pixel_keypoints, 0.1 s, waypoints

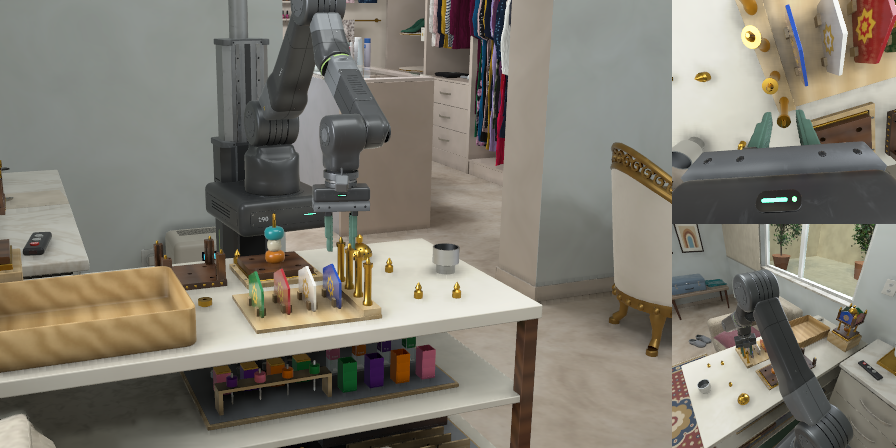R 10 41 1709, 0 97 25, -99 3 -10, 34. Base. Camera 564, 0 -97 -25

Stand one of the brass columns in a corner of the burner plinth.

R504442500509528499499529501 B500500500
